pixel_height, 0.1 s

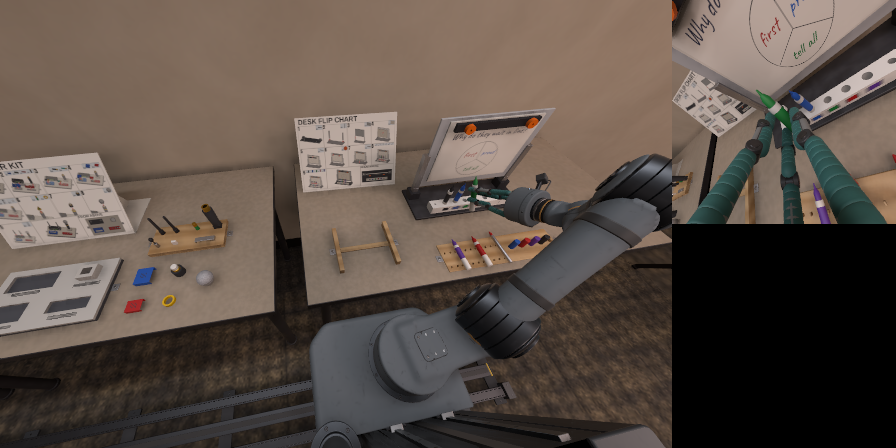R 479 569 565, -33 51 79, 93 6 36, 26. Base. Camera 734, 0 79 61, 100 0 0

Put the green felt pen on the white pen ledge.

R475188167519499505492
